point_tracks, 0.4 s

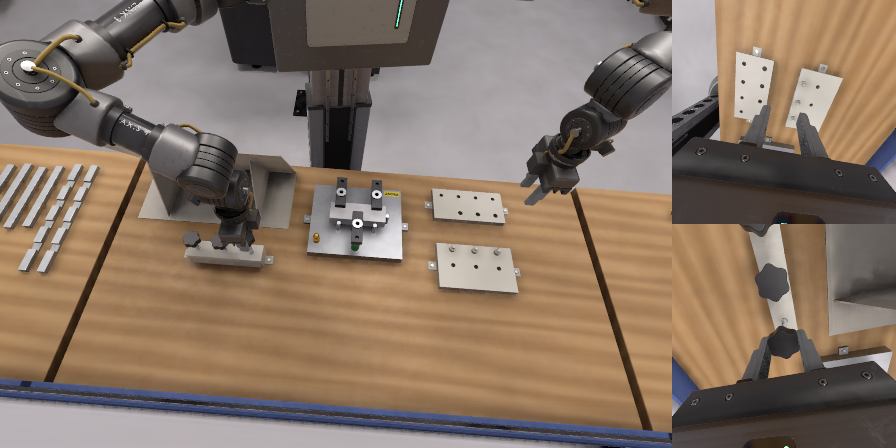R -209 34 807, -3 48 87, 5 -87 48, 36. L 432 -72 774, -3 48 88, -7 87 -48, 38. Base. Camera 857, 3 -48 -88
0: (233.5, 211.0, 0.702)
1: (242.8, 248.4, 0.793)
2: (247.1, 227.0, 0.820)
10: (560.8, 155.8, 0.669)
11: (530.9, 201.6, 0.760)
12: (525.9, 180.1, 0.788)
base: (0.000, 0.000, 0.000)

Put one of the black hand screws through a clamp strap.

0: (254.8, 199.2, 0.663)
1: (264.9, 232.4, 0.763)
2: (263.1, 224.5, 0.773)
10: (560.9, 155.5, 0.669)
11: (531.0, 201.4, 0.760)
12: (525.9, 180.0, 0.788)
